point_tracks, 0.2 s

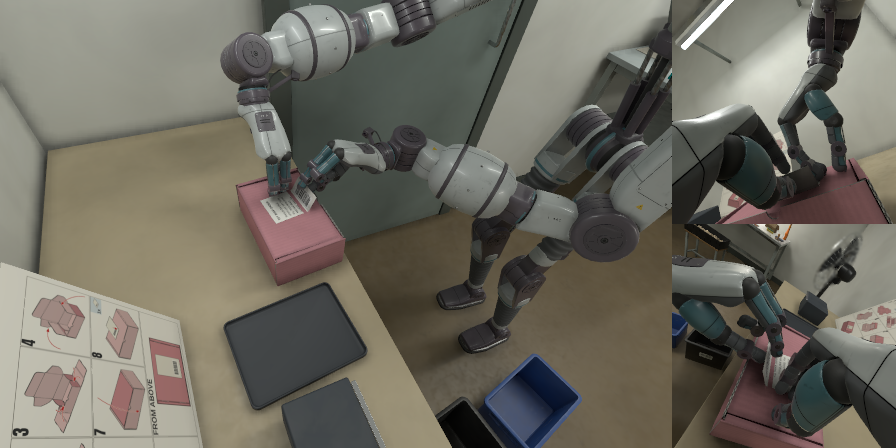R -132 -95 841, -6 67 74, 33 71 -62, 15, tips 21 40 153, 30 75 155, 6 76 154. L -59 -82 819, -77 63 11, 34 26 90, 0, tips 22 -44 153, 24 -72 155, 9 -54 93. Base. Camera 1474, 7 -66 -75
0: (272.4, 134.3, 0.753)
1: (273.8, 175.1, 0.852)
2: (277.4, 185.1, 0.831)
3: (0.021, 0.040, 0.153)
4: (0.030, 0.075, 0.155)
5: (0.006, 0.076, 0.154)
10: (350.6, 148.4, 0.806)
11: (309.5, 186.5, 0.828)
12: (305.7, 183.2, 0.810)
13: (0.022, -0.044, 0.153)
14: (0.024, -0.072, 0.155)
15: (0.009, -0.054, 0.093)
base: (0.000, 0.000, 0.000)

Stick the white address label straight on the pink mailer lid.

0: (272.4, 136.3, 0.758)
1: (273.8, 176.3, 0.858)
2: (277.7, 187.2, 0.834)
3: (0.021, 0.037, 0.154)
5: (0.006, 0.075, 0.155)
10: (349.8, 148.7, 0.807)
11: (309.1, 187.0, 0.830)
12: (305.3, 183.9, 0.811)
13: (0.021, -0.048, 0.153)
14: (0.024, -0.068, 0.155)
15: (0.008, -0.054, 0.093)
